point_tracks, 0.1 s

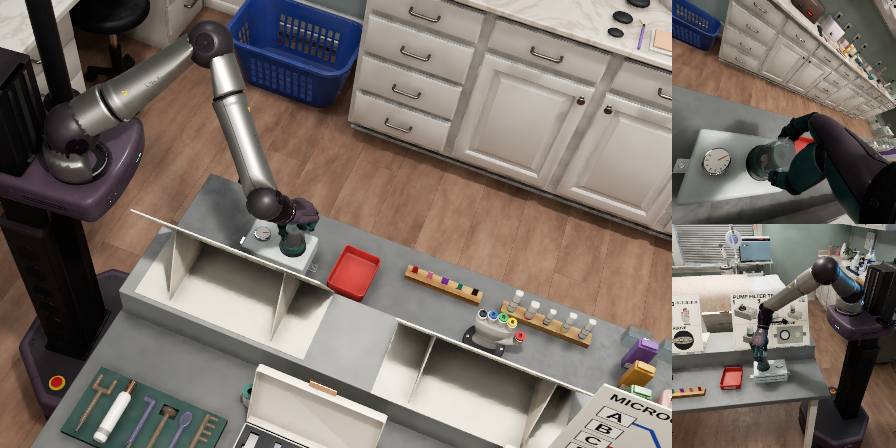R -101 13 1889, -10 60 79, 73 -50 47, 46, tips 15 16 124, 24 77 125, 6 77 125, -10 41 57, -22 41 51. Base. Camera 2514, 10 -59 -80
0: (296.7, 197.3, 1.794)
1: (283.3, 235.1, 1.873)
2: (303.9, 221.5, 1.904)
3: (0.015, 0.016, 0.124)
4: (0.024, 0.077, 0.125)
5: (0.006, 0.077, 0.125)
6: (-0.010, 0.041, 0.057)
7: (-0.022, 0.041, 0.051)
base: (0.000, 0.000, 0.000)

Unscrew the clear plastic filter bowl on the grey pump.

0: (296.3, 197.9, 1.792)
1: (291.2, 236.6, 1.873)
2: (296.0, 220.1, 1.904)
3: (0.019, 0.058, 0.110)
4: (0.022, 0.055, 0.120)
5: (0.006, 0.057, 0.119)
6: (-0.010, 0.043, 0.056)
7: (-0.021, 0.041, 0.051)
